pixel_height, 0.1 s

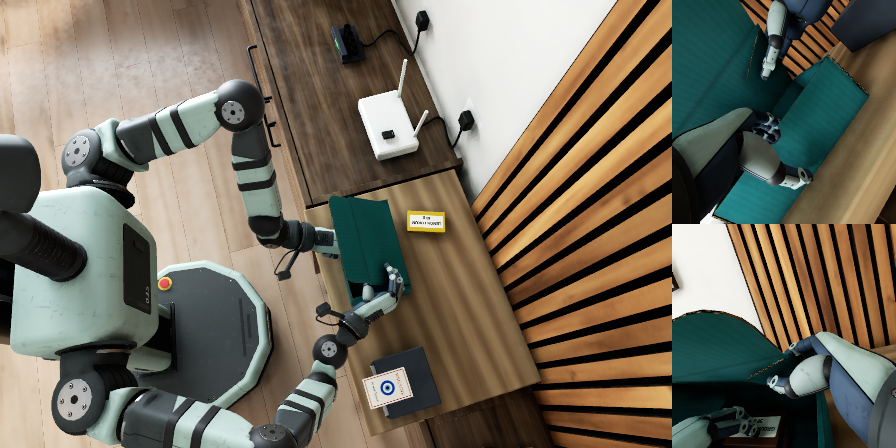R 100 1009 253, 10 25 96, 96 -27 -3, 12, tips 11 27 104, 18 50 105, 3 54 105, -10 61 103. L 34 1097 310, 44 90 -1, -90 44 4, 62, tips 12 -2 104, 17 -77 106, 3 -77 105, -10 -77 103. Base. Camera 1135, 0 94 33, 100 0 0

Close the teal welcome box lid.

R380268124500500501498t503502500i500499500m500499500r499499500 L348254038500500502496t500500500i501500500m500507500r500500500 B500500500
